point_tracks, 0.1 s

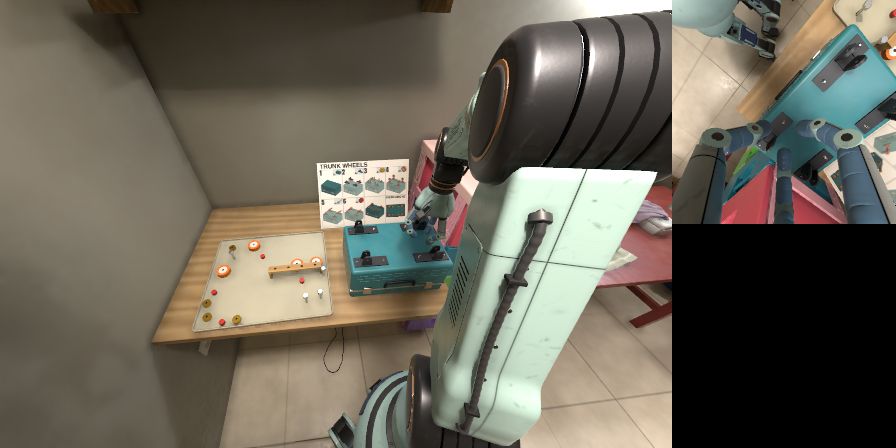R 249 30 637, -3 78 63, -31 -61 73, 33, tips 0 -25 146, 21 13 147, -21 12 146. Base. Camera 757, 0 -72 -69
0: (435.9, 197.9, 0.561)
1: (428.4, 239.8, 0.617)
2: (417.2, 227.8, 0.656)
3: (0.000, -0.025, 0.146)
4: (0.021, 0.013, 0.147)
5: (-0.021, 0.012, 0.146)
base: (0.000, 0.000, 0.000)

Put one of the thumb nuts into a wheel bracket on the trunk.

0: (419.4, 194.5, 0.542)
1: (414.8, 237.6, 0.600)
2: (400.9, 226.2, 0.635)
4: (0.022, 0.013, 0.147)
